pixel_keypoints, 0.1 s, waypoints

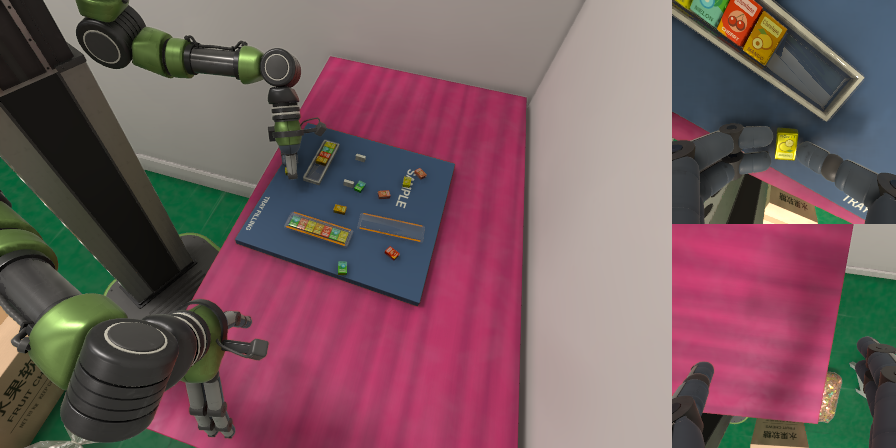R -146 207 541, 13 61 79, -8 80 -60, 126, tips 0 -75 146, 12 74 147, -12 74 147. L -109 -131 932, -4 57 82, 17 81 -56, 19, tips 0 19 130, 12 -17 130, -12 -17 130. Base. Camera 716, 4 -57 -82

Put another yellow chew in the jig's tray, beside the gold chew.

R362669500408644500383803500 L451362500455425503454412497t500495500i500505500m500505500 B500500500
